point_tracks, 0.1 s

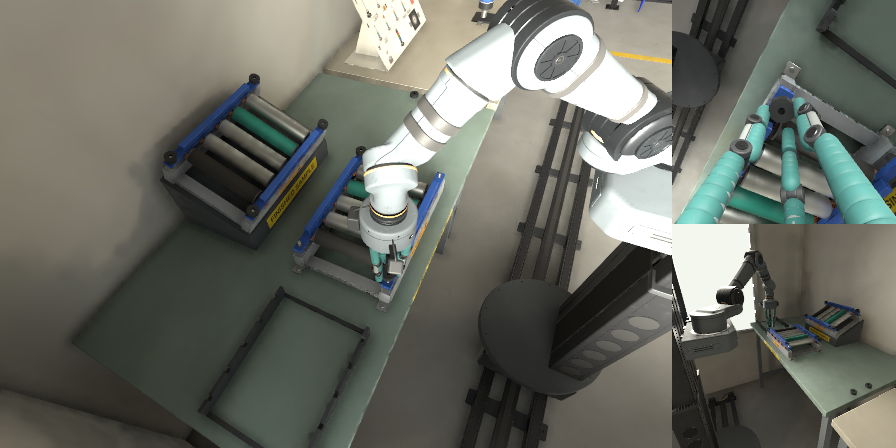R 108 95 783, 9 59 80, -69 62 -38, 32. Base. Camera 799, -10 -59 -80
0: (386.5, 235.8, 0.686)
1: (393.1, 259.4, 0.792)
2: (377.4, 275.7, 0.773)
base: (0.000, 0.000, 0.000)

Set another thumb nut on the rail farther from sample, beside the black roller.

0: (386.3, 237.4, 0.689)
1: (391.9, 261.7, 0.794)
2: (378.5, 275.6, 0.777)
